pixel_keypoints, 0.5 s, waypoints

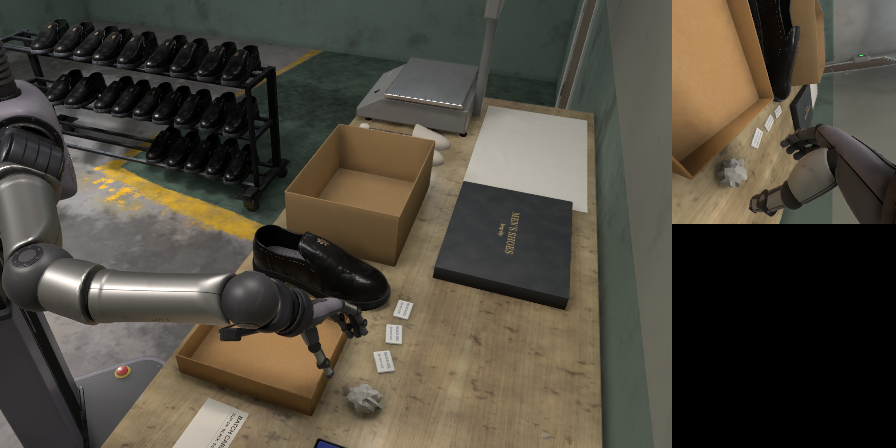R 7 187 809, 46 82 35, 43 -54 72, 67, tips 13 -2 104, 18 78 106, 3 78 105, -10 78 102. Camera 750, 1 -80 -60

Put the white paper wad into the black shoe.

R476645543503760547522706533t500508500i500495500m500495500r500493500
